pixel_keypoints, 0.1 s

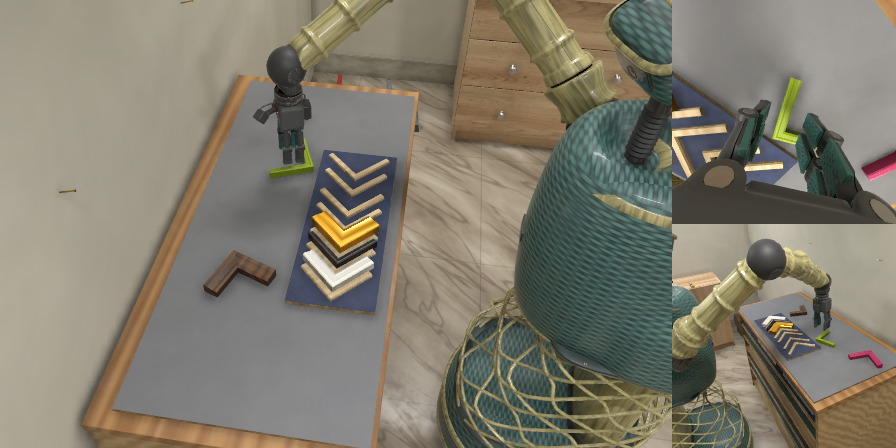R -108 -181 1529, -1 68 74, -23 -72 66, 45. Base. Camera 1102, 0 -67 -74

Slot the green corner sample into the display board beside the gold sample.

R452327502456400502451374501 B500500500
